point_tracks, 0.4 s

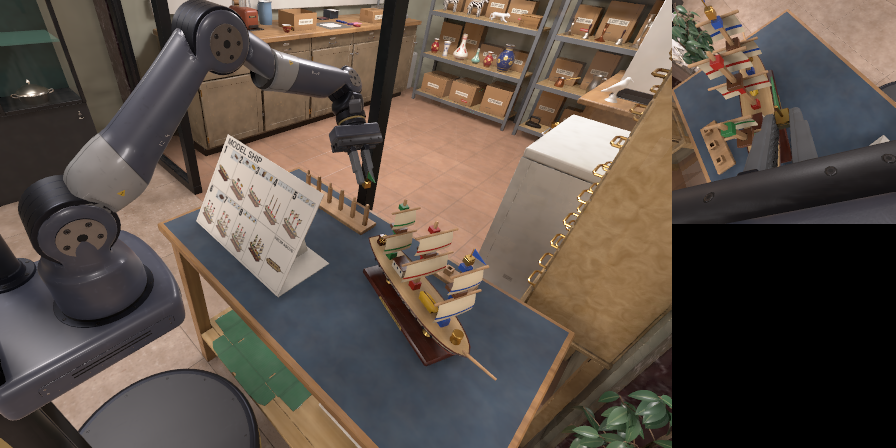R 66 -105 811, 22 97 -8, -92 18 -36, 14. Base. Camera 1506, 8 -78 -62
0: (352.2, 126.9, 0.821)
1: (370.7, 175.8, 0.817)
2: (357.3, 177.8, 0.804)
base: (0.000, 0.000, 0.000)

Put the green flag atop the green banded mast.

0: (380.2, 123.8, 0.859)
1: (395.7, 170.8, 0.853)
2: (388.5, 171.9, 0.845)
